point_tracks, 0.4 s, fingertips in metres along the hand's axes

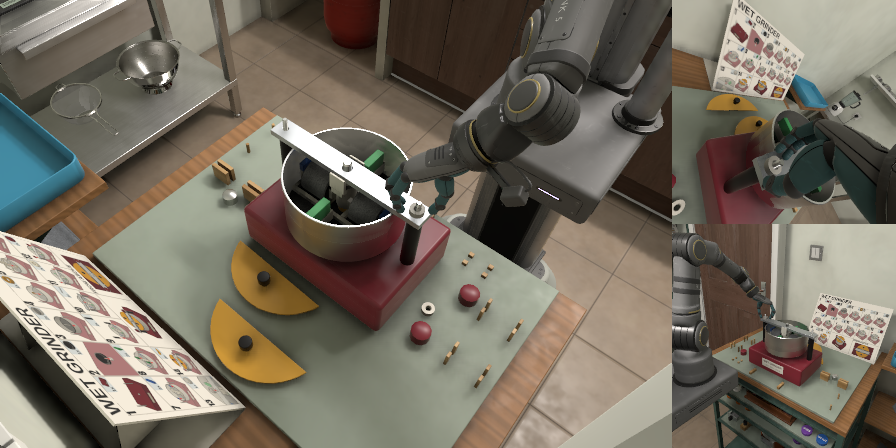R 113 -26 748, -4 58 81, -98 -17 7, 32, tips 13 17 105, 20 61 105, 5 61 106. Base. Camera 828, 0 -59 -81
0: (432.6, 144.2, 0.651)
1: (434.5, 207.5, 0.747)
2: (397.7, 201.2, 0.750)
3 thumb: (0.013, 0.017, 0.105)
4 index: (0.020, 0.061, 0.105)
5 middle: (0.005, 0.061, 0.106)
base: (0.000, 0.000, 0.000)

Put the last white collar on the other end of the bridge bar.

0: (435.2, 130.4, 0.632)
1: (436.6, 197.1, 0.728)
2: (399.3, 190.7, 0.732)
3 thumb: (0.012, 0.017, 0.105)
5 middle: (0.005, 0.062, 0.105)
